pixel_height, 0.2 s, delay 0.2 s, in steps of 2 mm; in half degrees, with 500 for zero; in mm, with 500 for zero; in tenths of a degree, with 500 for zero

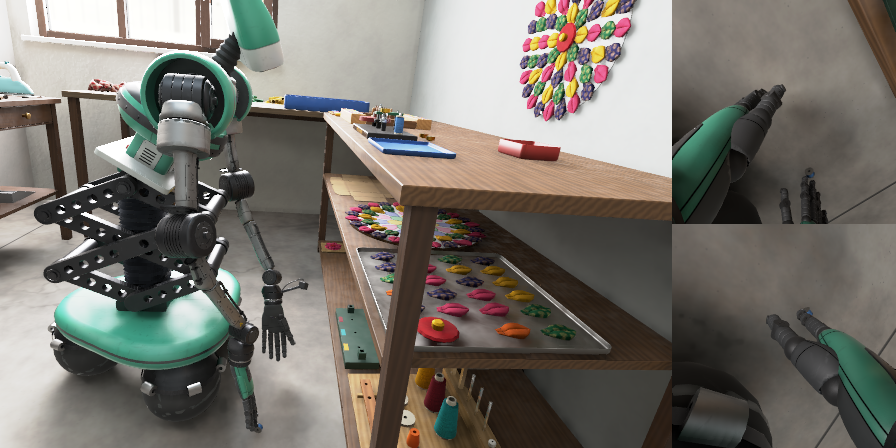R -240 828 878, -66 74 -15, 75 66 -8, 45, tips 68 90 84, 34 146 94, 5 156 99, -22 146 97, -49 123 82. L -112 769 1056, 13 42 -90, -5 -90 -43, 29, tips 56 -104 74, 27 -143 97, 5 -153 102, -18 -145 97, -39 -121 88. Base. Camera 916, 3 31 95, 100 -9 0

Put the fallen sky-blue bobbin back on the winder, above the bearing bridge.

R225398043500519500503t501497502i500501499m500502497r500502497l501500501 L278347073500500500501t500500500i500499500m500500500r500500500l500498497 B500500500
